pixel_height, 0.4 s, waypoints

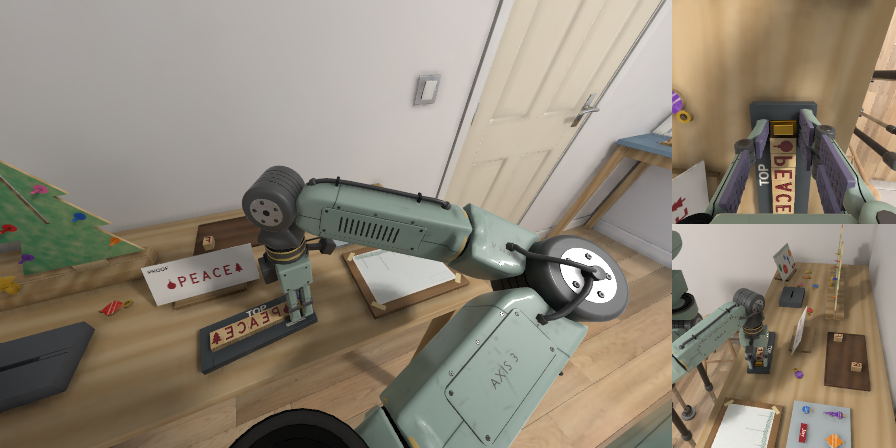R -79 409 258, 1 100 0, 45 -1 -89, 37. Base. Camera 447, 0 63 78, 100 0 0

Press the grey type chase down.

R296302033500500500493 B500500500
